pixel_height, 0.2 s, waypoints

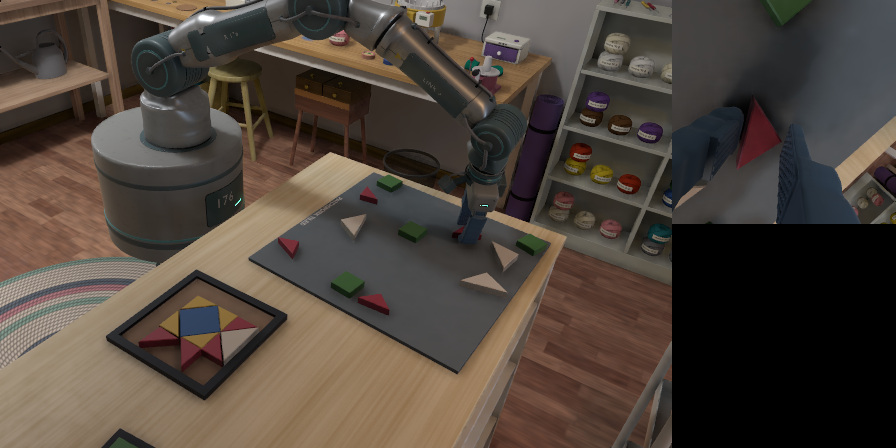R 308 646 967, 1 96 29, 5 -29 95, 34. Base. Camera 676, 4 57 82, 100 -6 0

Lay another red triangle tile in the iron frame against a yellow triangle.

R465221030500500500490
